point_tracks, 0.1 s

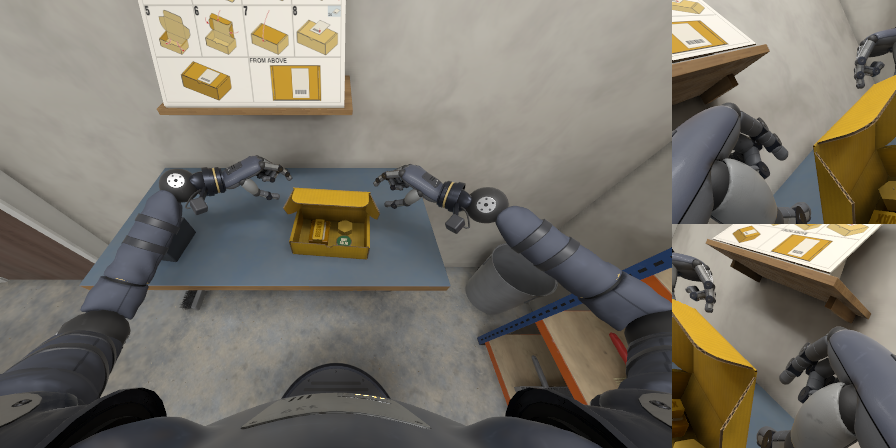R 122 -79 581, -62 21 76, -50 -85 -17, 28, tips 15 17 124, 15 77 126, 6 43 74, -10 40 66, -21 39 60. L -143 -98 597, 66 30 69, -59 78 23, 28, tips 15 -18 124, 15 -76 125, 6 -44 75, -10 -40 66, -22 -39 60. Base. Head 0 52. Camera 1434, 0 -62 -79
0: (426.2, 174.8, 0.490)
1: (387.1, 200.2, 0.585)
2: (378.4, 183.9, 0.577)
3: (0.015, 0.017, 0.124)
4: (0.015, 0.077, 0.126)
5: (0.006, 0.043, 0.074)
6: (-0.010, 0.040, 0.066)
7: (-0.021, 0.039, 0.060)
10: (236.1, 163.6, 0.515)
11: (275.5, 192.8, 0.602)
12: (285.1, 177.9, 0.591)
13: (0.015, -0.018, 0.124)
14: (0.015, -0.076, 0.125)
15: (0.006, -0.044, 0.075)
16: (-0.010, -0.040, 0.066)
17: (-0.022, -0.039, 0.060)
base: (0.000, 0.000, 0.000)
head: (0.000, 0.906)

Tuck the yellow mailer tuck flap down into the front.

0: (424.1, 182.6, 0.490)
1: (383.1, 203.4, 0.585)
2: (376.0, 186.3, 0.574)
4: (0.014, 0.076, 0.126)
5: (0.006, 0.043, 0.075)
6: (-0.010, 0.040, 0.067)
10: (238.1, 171.5, 0.513)
11: (279.6, 196.5, 0.600)
12: (287.9, 180.8, 0.588)
13: (0.015, -0.017, 0.124)
15: (0.006, -0.043, 0.074)
16: (-0.010, -0.041, 0.066)
17: (-0.021, -0.039, 0.060)
head: (0.001, 0.906)
